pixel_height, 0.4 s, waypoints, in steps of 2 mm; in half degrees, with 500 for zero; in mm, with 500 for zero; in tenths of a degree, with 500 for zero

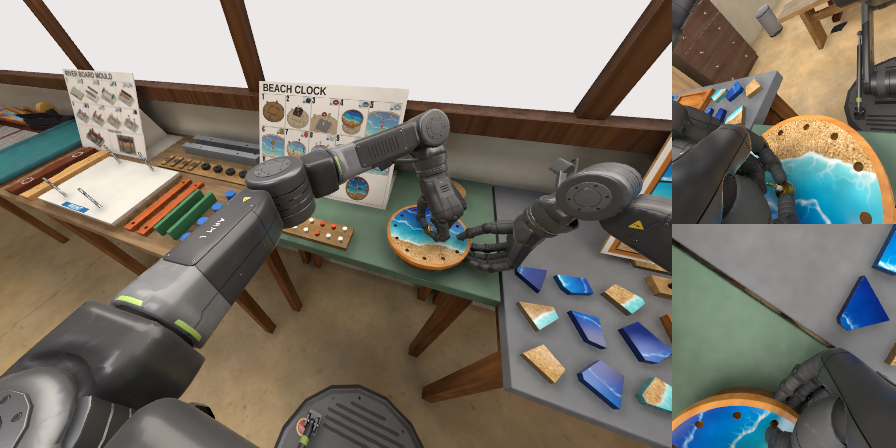R 263 428 300, -74 56 36, 51 83 -24, 21, tips 15 29 124, 21 65 126, 4 65 126, -12 65 122, -27 67 109. L 188 426 329, 0 100 -1, -39 1 92, 4, tips 17 -33 107, 18 -59 108, 6 -45 63, -10 -43 56, -22 -42 51. Base. Camera 1252, -5 75 65, 100 7 0

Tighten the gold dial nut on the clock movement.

R465241412500500500490t500504501i500494500m500494500r500495500l500495500 L428232413501500500496t501498499i501502499m500500500r500500500l500501500 B500500500
